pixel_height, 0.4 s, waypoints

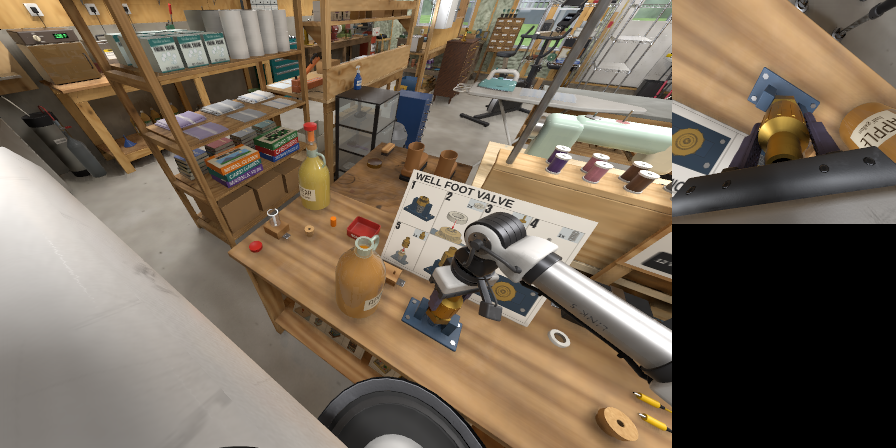R 255 490 245, 0 100 0, -98 0 -20, 56. Base. Camera 611, 0 70 72, 100 0 0

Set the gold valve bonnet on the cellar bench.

R456290175500502500490 B500500500
